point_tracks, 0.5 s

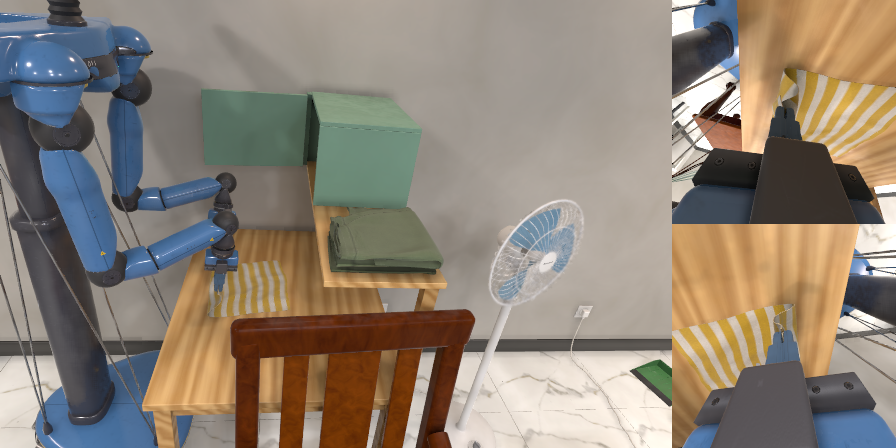R -367 193 1308, -22 87 44, -95 -7 -32, 2. L -426 72 1519, -16 97 17, 95 11 29, 2. Base. Camera 932, 10 -87 -47
0: (221.2, 252.7, 1.254)
1: (221.2, 285.0, 1.311)
2: (213.8, 284.8, 1.304)
10: (221.5, 210.4, 1.498)
11: (220.7, 243.0, 1.522)
12: (214.5, 242.4, 1.516)
base: (0.000, 0.000, 0.000)

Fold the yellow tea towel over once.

0: (239.0, 263.2, 1.289)
1: (234.4, 294.5, 1.341)
2: (228.0, 293.9, 1.334)
10: (235.8, 220.1, 1.533)
11: (232.2, 251.9, 1.552)
12: (226.4, 251.0, 1.546)
